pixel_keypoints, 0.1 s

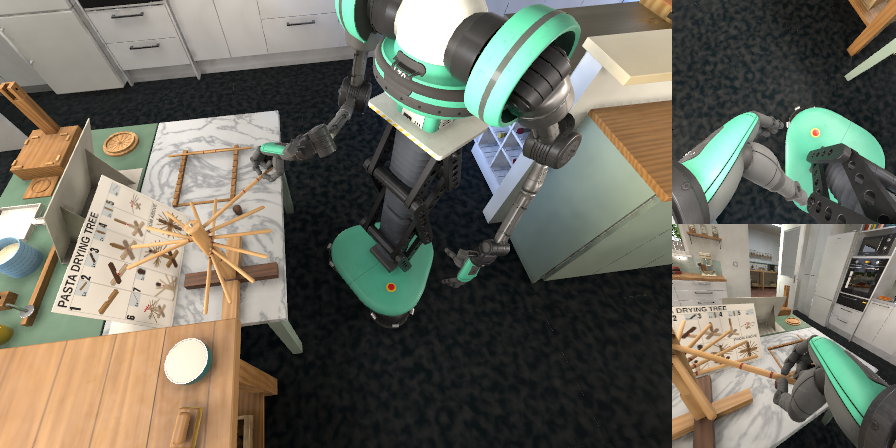R -213 -135 876, -48 69 54, -76 -64 14, 0, tips 18 34 107, 19 54 108, 7 44 68, -10 41 61, -22 40 55. L 409 156 1140, -34 -11 93, 0 -99 -11, 96, tips 15 12 123, 21 -106 124, 4 -106 125, -13 -107 122, -28 -104 102. Base. Camera 1718, -3 -53 -85

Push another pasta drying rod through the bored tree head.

R435381486422437489417431489t500503499i501496498m500500500r500500500l500499500 L633574500t500500500i500500500m500500500 B500500500
